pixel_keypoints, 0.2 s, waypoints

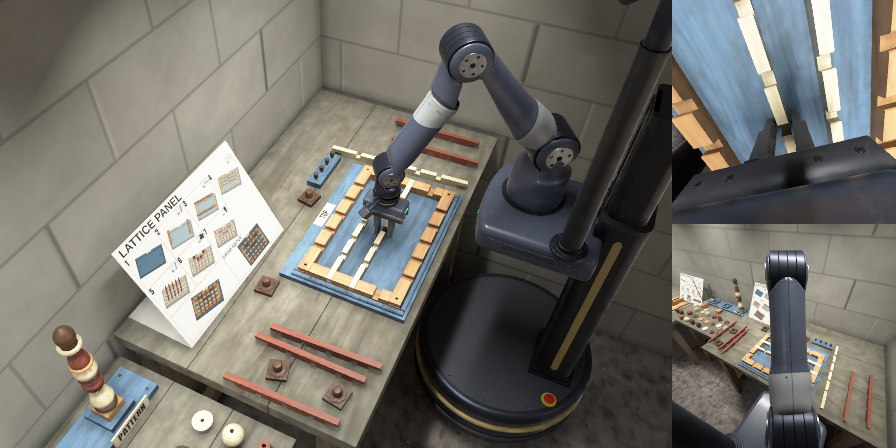R 129 19 1604, 1 67 74, -90 -31 30, 24. Base. Camera 1227, -1 -68 -73

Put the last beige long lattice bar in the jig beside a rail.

R549453490 B500500500
